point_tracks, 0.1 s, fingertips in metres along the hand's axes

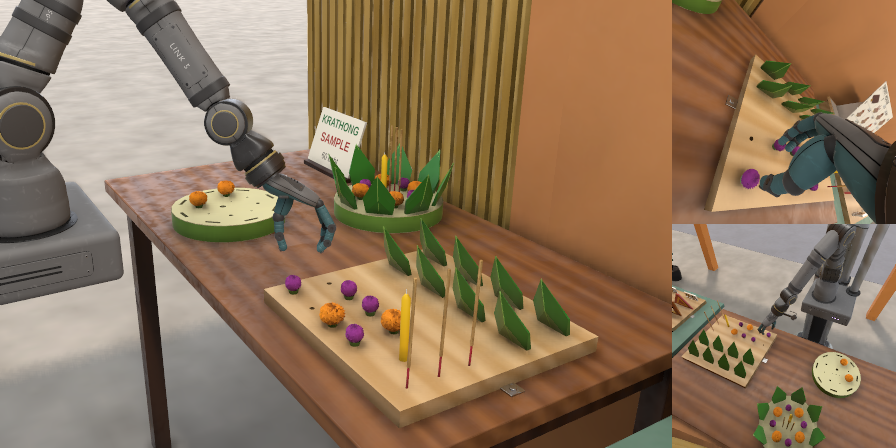R -53 31 1104, -1 98 21, 100 1 0, 45, tips 12 10 105, 18 68 105, 3 69 105. Base. Camera 507, 0 -93 -36
0: (300.5, 165.9, 1.079)
1: (279.8, 242.9, 1.104)
2: (322.0, 243.1, 1.104)
3 thumb: (0.012, 0.010, 0.105)
4 index: (0.018, 0.068, 0.105)
5 middle: (0.003, 0.069, 0.105)
base: (0.000, 0.000, 0.000)

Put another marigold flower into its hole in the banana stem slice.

0: (322.0, 182.7, 1.017)
1: (297.8, 262.6, 1.046)
2: (342.0, 265.7, 1.036)
